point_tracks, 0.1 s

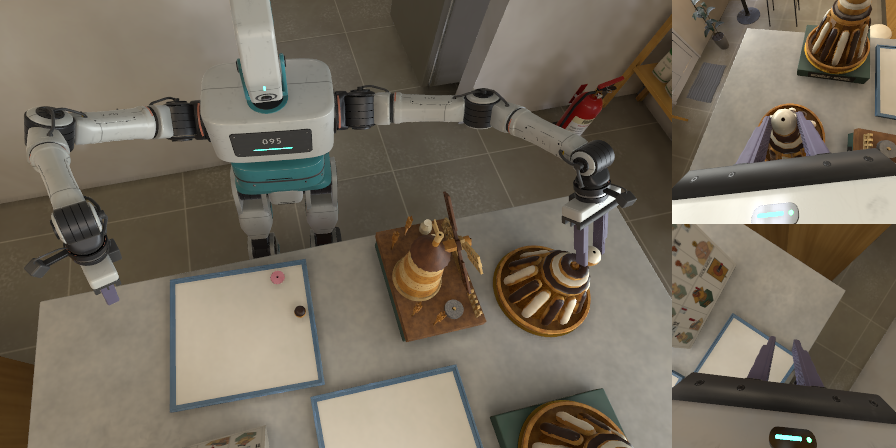R -490 144 915, -22 57 79, -58 -73 36, 32. L 607 72 1016, 29 81 51, -85 47 -25, 46. Base. Camera 1204, 2 -45 -89
0: (94.7, 262.4, 0.820)
1: (112.0, 299.6, 0.906)
2: (102.5, 280.7, 0.925)
10: (590.2, 211.9, 0.954)
11: (579.6, 259.8, 1.008)
12: (599.1, 246.4, 1.024)
base: (0.000, 0.000, 0.000)

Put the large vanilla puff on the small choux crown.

0: (94.8, 262.4, 0.820)
1: (112.0, 299.6, 0.906)
2: (102.6, 280.7, 0.925)
10: (587.9, 214.5, 0.964)
11: (578.0, 261.6, 1.018)
12: (596.3, 248.9, 1.033)
